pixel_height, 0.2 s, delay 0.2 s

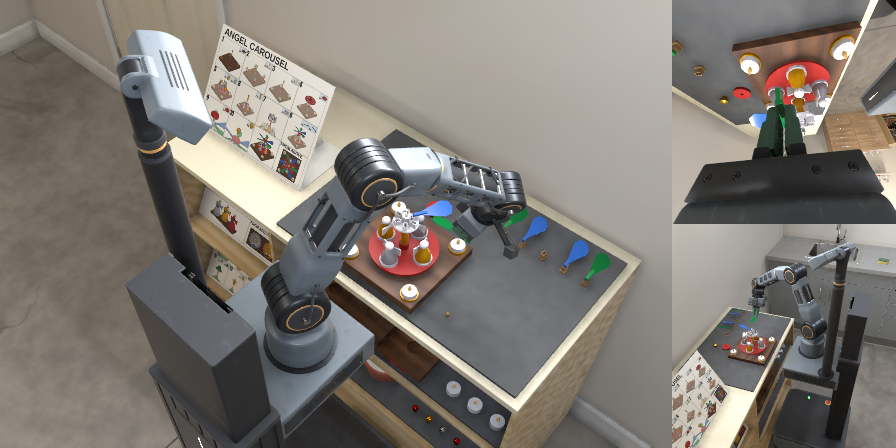R 250 1222 1030, -32 90 29, -66 0 -75, 7. Base. Camera 1421, -2 76 65, 100 2 0

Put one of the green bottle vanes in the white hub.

R413224206500420503499 B500500500
